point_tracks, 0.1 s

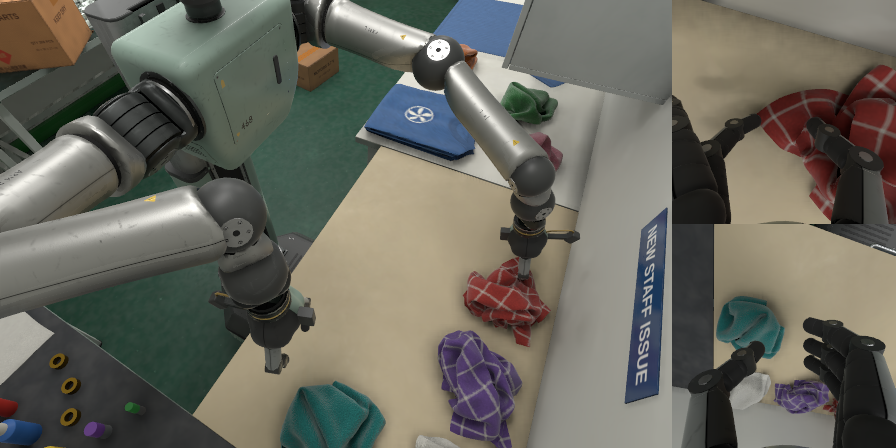R -80 192 592, 5 60 80, 17 -79 58, 40, tips 0 -30 145, 23 28 147, 0 28 147, -23 29 147. L 454 94 869, 31 59 74, -32 80 -51, 48, tips 0 34 145, 23 -101 131, 0 -32 147, -23 -102 129. Base. Camera 1592, -4 -59 -81
0: (272.4, 309.6, 0.496)
1: (281.7, 357.5, 0.574)
2: (290.6, 321.5, 0.609)
3: (0.000, -0.030, 0.145)
4: (0.023, 0.028, 0.147)
5: (0.000, 0.028, 0.147)
6: (-0.023, 0.029, 0.147)
10: (526.3, 233.6, 0.780)
11: (521.5, 274.0, 0.852)
12: (522.9, 250.1, 0.886)
13: (0.000, 0.034, 0.145)
14: (0.023, -0.101, 0.131)
15: (0.000, -0.032, 0.147)
16: (-0.023, -0.102, 0.129)
base: (0.000, 0.000, 0.000)

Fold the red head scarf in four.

0: (272.4, 309.4, 0.496)
1: (281.7, 357.4, 0.574)
2: (290.6, 321.5, 0.609)
5: (0.000, 0.029, 0.147)
6: (-0.023, 0.028, 0.147)
10: (525.5, 234.7, 0.783)
11: (520.8, 274.9, 0.855)
12: (522.2, 250.9, 0.890)
13: (0.000, 0.033, 0.145)
14: (0.023, -0.103, 0.129)
16: (-0.023, -0.102, 0.130)
